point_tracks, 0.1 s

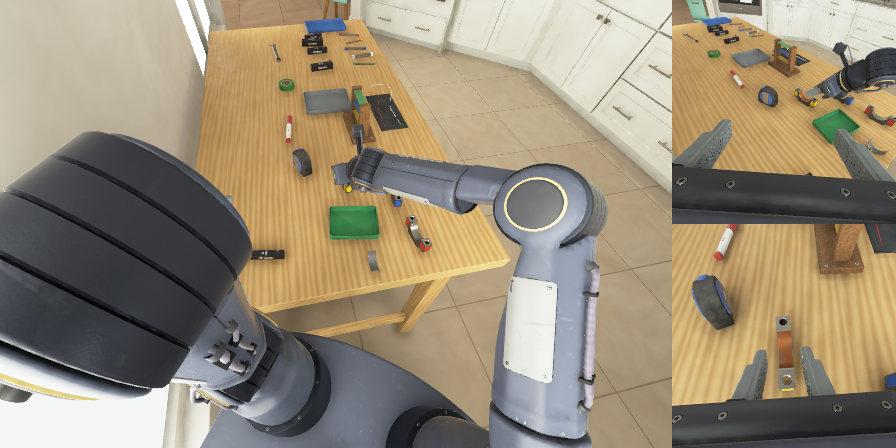R 31 -143 797, -19 -15 97, 96 -22 15, 35. L -237 -62 504, 47 -39 79, 85 44 -29, 110. Camera 644, 0 -58 -82
0: (357.8, 169.7, 0.681)
1: (336.6, 172.9, 0.793)
2: (355.9, 169.1, 0.801)
10: (127.3, 212.0, 0.409)
11: (226.6, 203.1, 0.485)
12: (173.4, 172.8, 0.523)

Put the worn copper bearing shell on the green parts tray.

0: (355.8, 169.5, 0.701)
1: (336.6, 172.3, 0.814)
2: (353.1, 169.1, 0.821)
10: (127.3, 212.1, 0.409)
11: (226.5, 203.1, 0.485)
12: (173.3, 172.8, 0.523)
